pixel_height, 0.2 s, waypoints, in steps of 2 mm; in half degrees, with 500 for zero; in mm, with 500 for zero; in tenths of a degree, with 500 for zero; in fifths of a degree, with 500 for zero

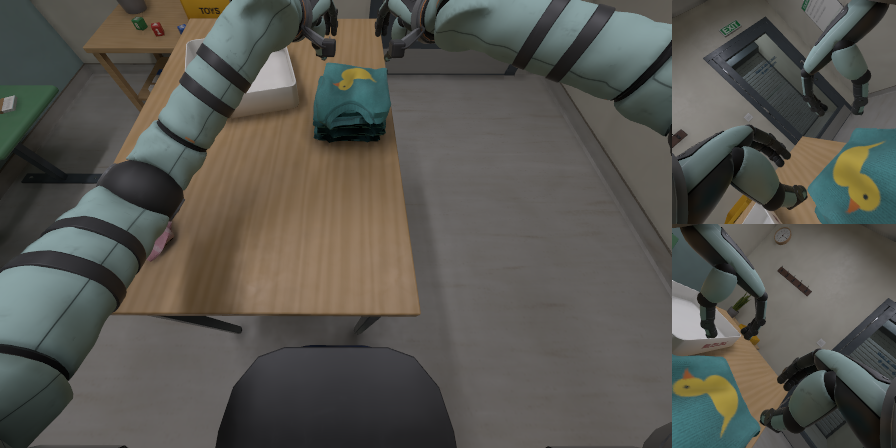R 94 269 532, -19 89 41, -28 -45 85, 36, tips 13 15 105, 18 64 105, 4 63 105. L -17 268 533, 19 89 41, -29 45 -84, 36, tips 12 -15 104, 18 -64 105, 4 -63 105. Base. Head 0 48. Camera 1240, 0 89 46, 100 0 0

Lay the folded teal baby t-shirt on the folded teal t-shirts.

R383046482495500500500t500500500i500500500m500500500 L328044482495501499499t500500500i500500500m500500500 B500500500
